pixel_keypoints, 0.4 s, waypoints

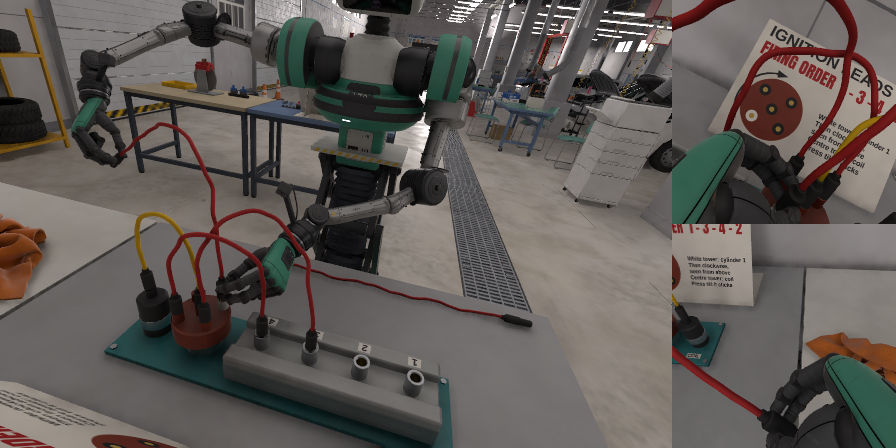R -521 -161 763, 48 79 38, -45 60 -67, 13, tips 15 34 123, 23 61 125, 5 62 124, -11 43 55, -22 42 51. L -197 112 575, -90 44 -9, -29 -43 85, 11, tips 14 -35 123, 25 -61 125, 6 -61 125, -10 -43 56, -22 -42 51. Base. Camera 523, 11 -87 -48

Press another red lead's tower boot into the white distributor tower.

R242328499285395494277400505t502527489i499488496m500485492r500500500l500500500 L450548494390589486390599503t505465482i496518492m499518491r500500500l500500500 B500500500
